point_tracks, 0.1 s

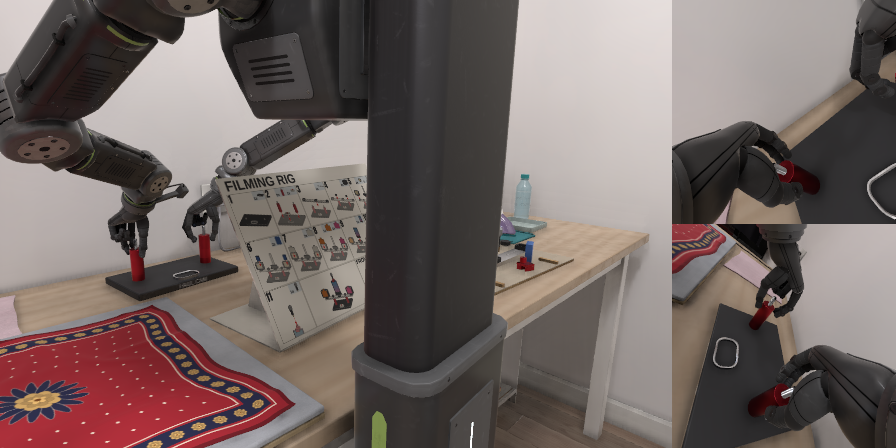R -325 32 1095, 0 97 23, -98 5 -20, 30, tips 13 18 105, 20 61 105, 5 61 106, -8 34 55, -18 33 50. L -435 57 974, 0 97 22, 79 14 -59, 30, tips 13 -18 105, 20 -61 105, 5 -61 105, -8 -34 55, -18 -33 48. Base. Camera 356, 1 -98 -22
0: (198.8, 187.4, 1.068)
1: (212.8, 235.3, 1.100)
2: (191.7, 236.4, 1.090)
3: (0.013, 0.018, 0.105)
4: (0.020, 0.061, 0.105)
5: (0.005, 0.061, 0.106)
6: (-0.008, 0.034, 0.055)
7: (-0.018, 0.033, 0.050)
10: (129.9, 194.9, 0.947)
11: (141.7, 251.4, 0.959)
12: (129.5, 247.4, 0.989)
13: (0.013, -0.018, 0.105)
14: (0.020, -0.061, 0.105)
15: (0.005, -0.061, 0.105)
16: (-0.008, -0.034, 0.055)
17: (-0.018, -0.033, 0.048)
base: (0.000, 0.000, 0.000)

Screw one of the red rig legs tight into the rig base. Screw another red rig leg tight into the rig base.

0: (199.9, 187.7, 1.069)
1: (210.5, 235.1, 1.107)
2: (195.4, 237.4, 1.085)
3: (0.013, 0.024, 0.105)
4: (0.020, 0.056, 0.105)
5: (0.005, 0.054, 0.106)
7: (-0.018, 0.033, 0.049)
10: (130.6, 195.1, 0.948)
11: (144.1, 250.2, 0.969)
12: (128.0, 249.0, 0.978)
13: (0.013, -0.023, 0.105)
14: (0.020, -0.056, 0.105)
15: (0.005, -0.056, 0.105)
16: (-0.008, -0.034, 0.056)
17: (-0.018, -0.033, 0.049)
